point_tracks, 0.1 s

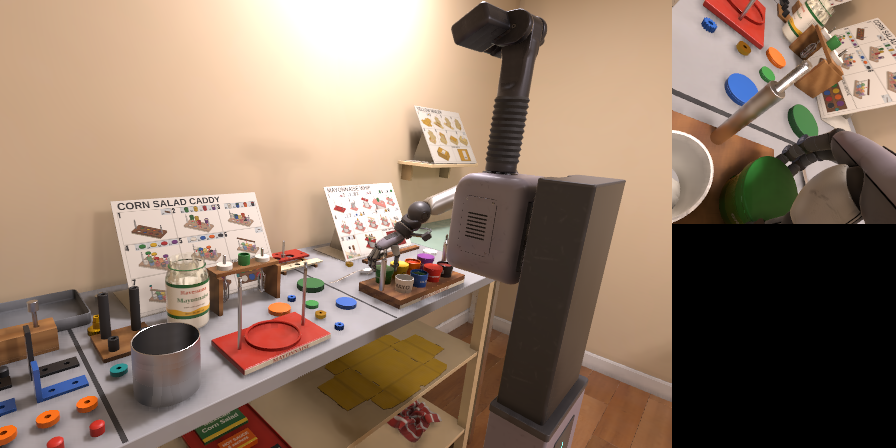R 149 135 1175, -7 97 23, -98 -3 -18, 52, tips 13 6 105, 20 71 105, 5 71 105, -8 36 47. Base. Camera 1317, 6 -97 -23
0: (387.2, 229.3, 1.147)
1: (394.3, 266.9, 1.181)
2: (371.9, 266.6, 1.168)
3: (0.013, 0.006, 0.105)
4: (0.020, 0.071, 0.105)
5: (0.005, 0.071, 0.105)
6: (-0.008, 0.036, 0.047)
base: (0.000, 0.000, 0.000)

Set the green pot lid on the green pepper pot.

0: (387.1, 229.4, 1.148)
1: (392.0, 267.0, 1.180)
2: (374.1, 266.8, 1.170)
3: (0.014, 0.013, 0.104)
4: (0.020, 0.067, 0.105)
5: (0.005, 0.067, 0.105)
6: (-0.008, 0.035, 0.047)
